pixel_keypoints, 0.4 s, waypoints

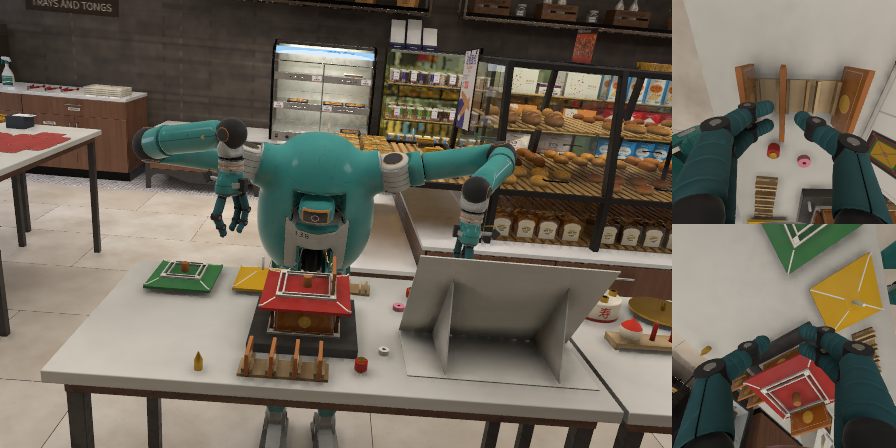R -261 11 1350, -8 94 32, 47 -25 85, 31, tips 0 -24 145, 12 23 146, -12 24 146. L 345 132 1506, -9 94 32, -1 32 -95, 22, tips 0 20 145, 12 -19 147, -12 -19 147. Base. Camera 678, 8 -94 -32

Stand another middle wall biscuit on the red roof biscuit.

R395434500386510498401501502t500499500i500500500m500500500 L632513503627578506623571501t500498500i500502500m500502500 B500500500
